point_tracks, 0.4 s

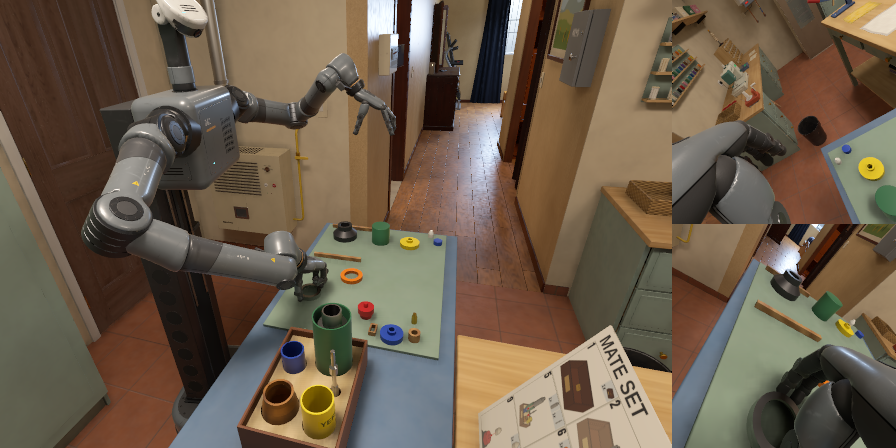R -74 184 1036, 5 88 47, 60 -40 69, 60, tips 17 6 124, 27 82 125, 6 83 125, -13 40 66. L 126 -310 1212, 4 89 46, -99 -2 12, 96, tips 17 13 122, 29 -106 123, 6 -107 125, -18 -107 121. Base. Camera 663, -4 -89 -46
0: (305.3, 251.9, 0.980)
1: (299.7, 295.1, 1.008)
2: (317.8, 280.3, 1.064)
3: (0.017, 0.006, 0.124)
4: (0.027, 0.082, 0.125)
5: (0.006, 0.083, 0.125)
6: (-0.013, 0.040, 0.066)
10: (373.2, 92.0, 1.157)
11: (355.4, 130.1, 1.219)
12: (390.4, 129.8, 1.206)
13: (0.017, 0.013, 0.122)
14: (0.029, -0.106, 0.123)
15: (0.006, -0.107, 0.125)
16: (-0.018, -0.107, 0.121)
base: (0.000, 0.000, 0.000)

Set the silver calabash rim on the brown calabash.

0: (302.0, 242.5, 0.924)
1: (298.8, 286.7, 0.959)
2: (313.2, 274.8, 1.002)
3: (0.018, 0.031, 0.122)
4: (0.026, 0.070, 0.124)
5: (0.006, 0.070, 0.123)
6: (-0.013, 0.040, 0.062)
10: (373.2, 92.0, 1.157)
11: (355.3, 130.1, 1.219)
12: (390.3, 129.8, 1.206)
